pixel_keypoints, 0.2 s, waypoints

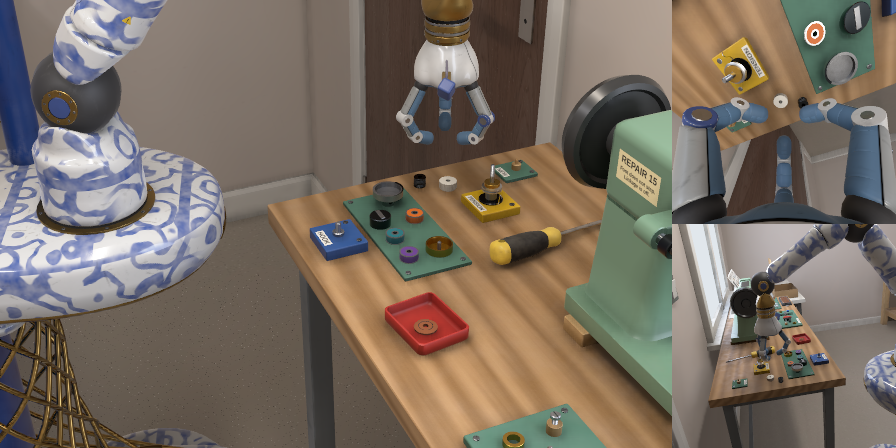R 153 -120 1412, 4 85 53, -81 -28 51, 39, tips 0 -28 132, 24 13 133, -24 14 133. Base. Camera 738, -3 -85 -53

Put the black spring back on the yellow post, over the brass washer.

R600252507613379505581361509t500500500i500500500m500500500 B500500500
